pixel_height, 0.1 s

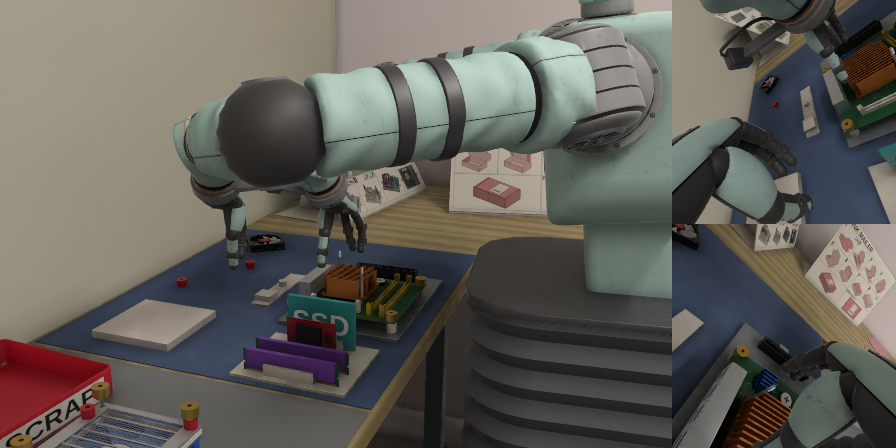R 5 363 1103, 1 100 -1, 56 0 83, 81, tips 13 -10 103, 20 88 105, 5 89 106. L -142 319 961, 0 100 0, 6 0 -100, 28, tips 13 -19 105, 20 -60 106, 6 -59 105. Base. Camera 449, 0 27 96, 100 0 0

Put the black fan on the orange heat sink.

R331247086500529500499t500499500i500502500m500500500 L234255130500500500501t500501500i500500500m500500500 B500500500
